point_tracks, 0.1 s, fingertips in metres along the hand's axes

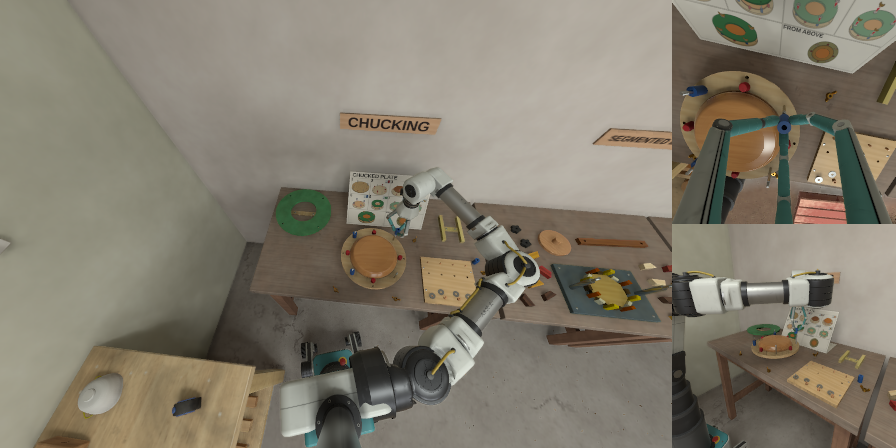R 274 29 991, 0 53 85, 91 35 -22, 15, tips 0 -14 199, 12 7 198, -12 7 199. Base. Head -10 58. Camera 1005, -1 -53 -85
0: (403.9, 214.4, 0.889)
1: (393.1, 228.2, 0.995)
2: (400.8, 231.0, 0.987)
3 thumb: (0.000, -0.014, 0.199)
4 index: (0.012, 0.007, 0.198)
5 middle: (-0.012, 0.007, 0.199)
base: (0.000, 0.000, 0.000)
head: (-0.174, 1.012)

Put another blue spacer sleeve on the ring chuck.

0: (403.3, 214.7, 0.897)
1: (394.2, 229.0, 1.001)
2: (398.6, 230.6, 0.997)
3 thumb: (0.000, -0.002, 0.195)
4 index: (-0.005, -0.004, 0.190)
5 middle: (0.005, -0.003, 0.191)
head: (-0.173, 1.012)
